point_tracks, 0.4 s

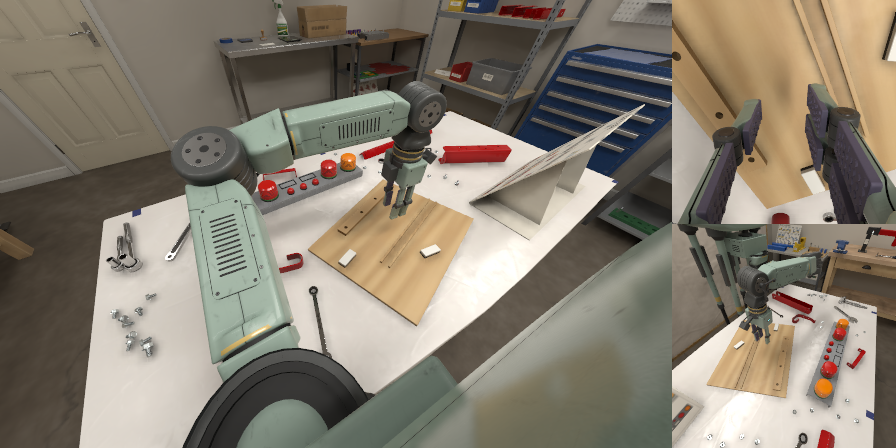R 150 -49 591, -1 67 74, 43 67 -60, 37. Base. Head -29 48. Camera 505, 0 -67 -74
0: (402.5, 165.3, 0.502)
1: (385.8, 197.8, 0.608)
2: (398.5, 211.2, 0.574)
base: (0.000, 0.000, 0.000)
head: (-0.504, 0.834)

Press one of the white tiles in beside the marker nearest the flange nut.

0: (443.9, 182.9, 0.461)
1: (418.9, 214.7, 0.567)
2: (434.1, 230.4, 0.532)
head: (-0.502, 0.833)
